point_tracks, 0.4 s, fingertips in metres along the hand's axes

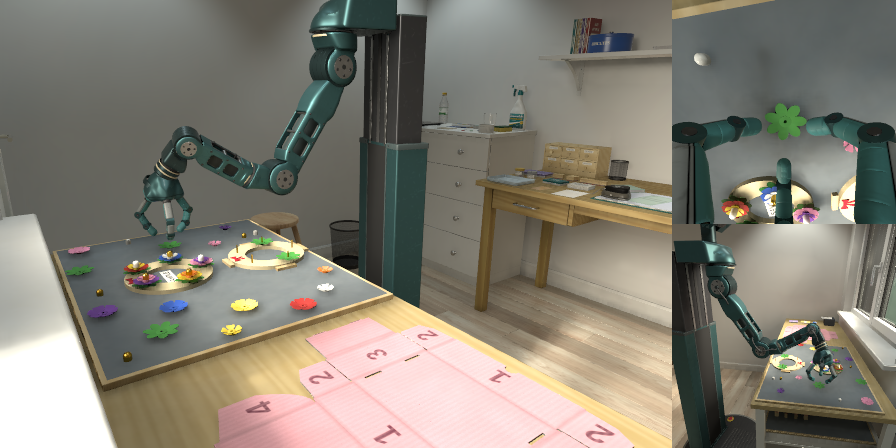R -430 25 1229, 0 96 28, 100 1 -6, 57, tips 0 -37 143, 32 18 142, -32 19 143. Base. Camera 416, 0 -96 -28
0: (162.4, 186.7, 1.196)
1: (152.6, 232.5, 1.232)
2: (182.1, 232.9, 1.227)
3 thumb: (0.000, -0.037, 0.143)
4 index: (0.032, 0.018, 0.142)
5 middle: (-0.032, 0.019, 0.143)
base: (0.000, 0.000, 0.000)

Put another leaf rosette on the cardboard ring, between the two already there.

0: (162.9, 192.5, 1.202)
1: (153.0, 237.9, 1.238)
2: (182.3, 238.4, 1.233)
4 index: (0.032, 0.019, 0.142)
5 middle: (-0.031, 0.018, 0.142)
